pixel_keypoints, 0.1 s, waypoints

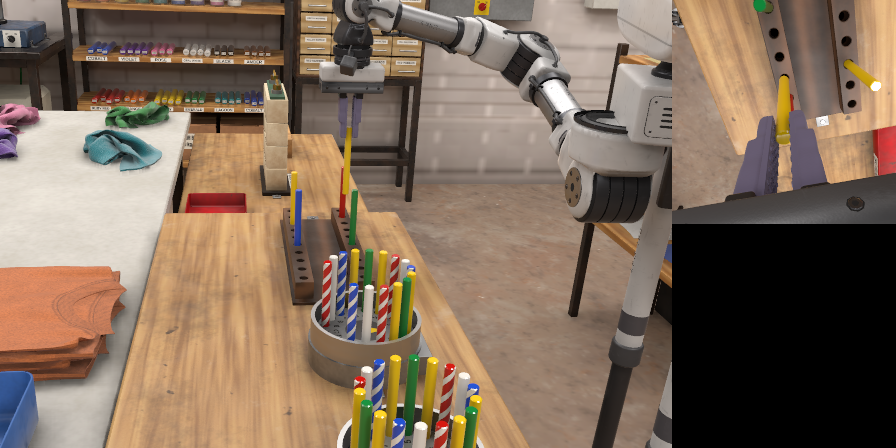R 23 -172 1316, -4 92 38, -99 1 -14, 10. Base. Camera 555, 4 -93 -37

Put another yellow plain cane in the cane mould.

R514221416517329419505329420 B500501500
